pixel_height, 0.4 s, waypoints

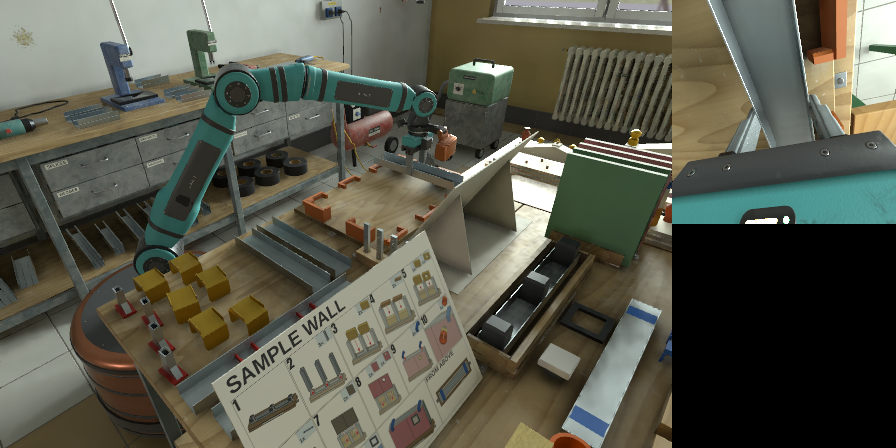R 246 600 1287, 0 100 0, 70 0 71, 59. Base. Camera 664, -2 53 85, 100 4 0

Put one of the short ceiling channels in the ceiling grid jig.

R414173043500500500490 B500500500
